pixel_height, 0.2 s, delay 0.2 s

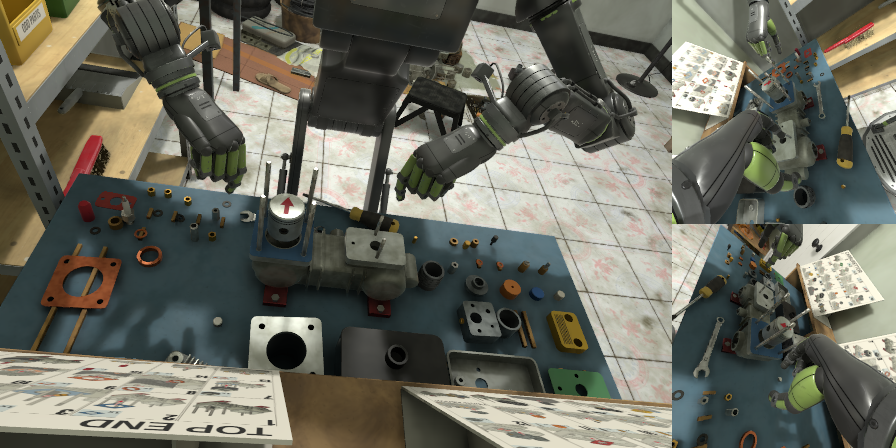R -98 487 494, -2 98 -17, 87 -7 -48, 25, tips 15 18 125, 15 71 125, 7 44 74, -10 40 66, -21 39 59. L 232 480 518, 0 100 0, 95 0 30, 39, tips 15 -10 124, 15 -84 125, 7 -43 74, -10 -40 66, -21 -39 60. Base. Camera 662, 13 74 66, 98 -18 0

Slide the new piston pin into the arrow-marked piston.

R196204098489516500484t501515498i501489498m500500500r500501500l500500500 L421191182t500501501i500500500m500500499r500500499l500500500 B500500500
